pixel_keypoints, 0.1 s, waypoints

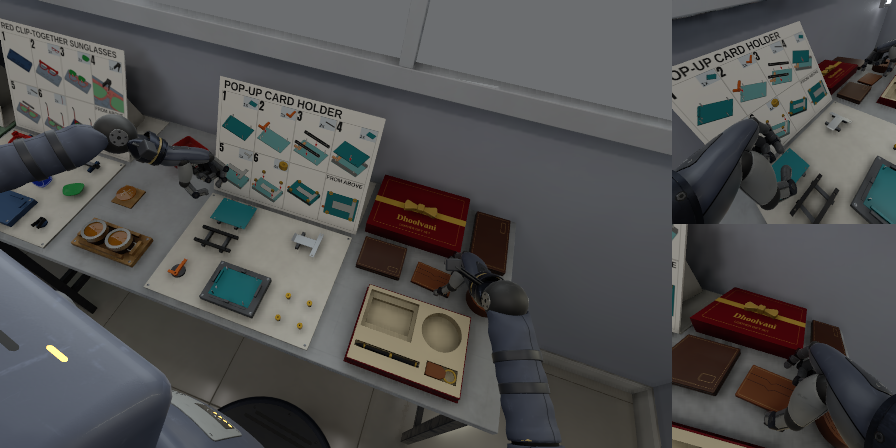R 252 122 838, -38 38 84, 44 -73 52, 48, tips 15 3 124, 15 90 126, 6 44 74, -10 40 66, -21 39 60. L -282 -75 826, 27 77 58, -71 56 -42, 9, tips 17 -30 107, 17 -64 108, 7 -43 74, -10 -40 66, -22 -39 59. Base. Camera 785, 4 -57 -82

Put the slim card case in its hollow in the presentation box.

R640560520600597520607566515t500500500i500500500m500500500r500500500l500500500 L351381500373454502381447498t500499500i500500500m500500500r500500499l500500499 B500500500
